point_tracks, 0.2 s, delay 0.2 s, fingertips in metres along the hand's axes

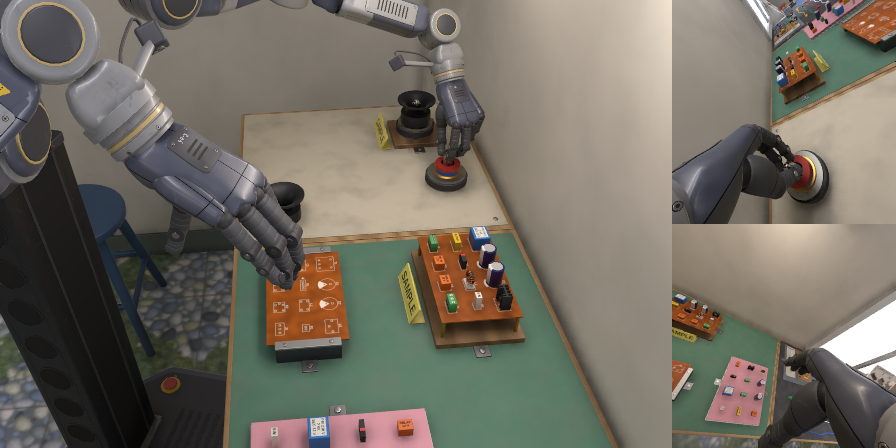R -98 26 605, 1 78 63, 98 12 -17, 96, tips 15 -12 123, 21 106 124, 4 106 125, -13 107 122, -28 104 102. L 230 -146 1288, 2 78 63, -35 -59 73, 3, tips 30 -39 123, 26 -62 126, 5 -51 122, -10 -43 56, -22 -42 51. Base. Camera 777, -2 -77 -63
0: (214.6, 141.7, 0.529)
1: (174.2, 242.5, 0.615)
2: (290.9, 258.6, 0.595)
3 thumb: (0.015, -0.012, 0.123)
4 index: (0.021, 0.106, 0.124)
5 middle: (0.004, 0.106, 0.125)
6 ring: (-0.013, 0.107, 0.122)
7 little: (-0.028, 0.104, 0.102)
10: (455.3, 96.4, 1.212)
11: (446.5, 147.3, 1.296)
12: (452.1, 153.0, 1.279)
13 thumb: (0.030, -0.039, 0.123)
14 index: (0.026, -0.062, 0.126)
15 middle: (0.005, -0.051, 0.122)
16 ring: (-0.010, -0.043, 0.056)
17 little: (-0.022, -0.042, 0.051)
base: (0.000, 0.000, 0.000)

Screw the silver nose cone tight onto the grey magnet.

0: (214.3, 141.4, 0.529)
1: (174.1, 242.4, 0.615)
2: (290.8, 258.3, 0.595)
10: (454.6, 93.8, 1.207)
11: (440.1, 141.0, 1.304)
12: (457.4, 154.9, 1.263)
13 thumb: (0.019, -0.016, 0.124)
14 index: (0.025, -0.078, 0.125)
15 middle: (0.006, -0.078, 0.124)
16 ring: (-0.010, -0.042, 0.060)
17 little: (-0.021, -0.041, 0.055)
